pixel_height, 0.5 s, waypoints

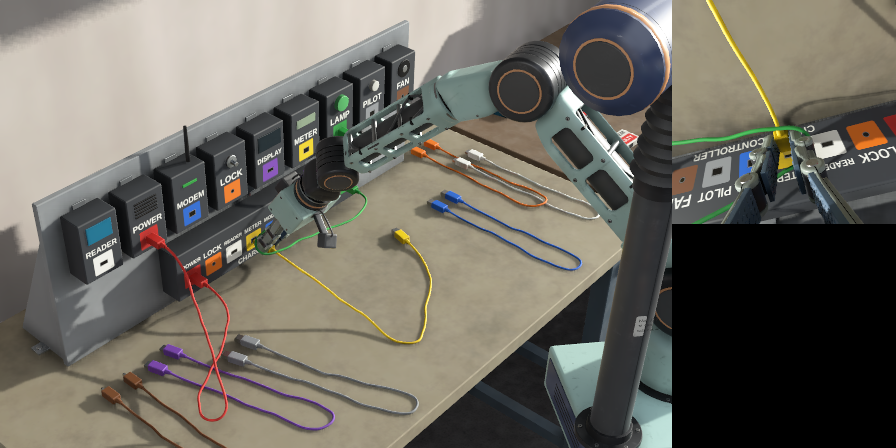R -120 1118 1515, -43 82 39, -68 0 -74, 15. Base. Camera 1209, 0 58 81, 100 0 0

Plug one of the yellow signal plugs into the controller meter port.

R263237091500500500485
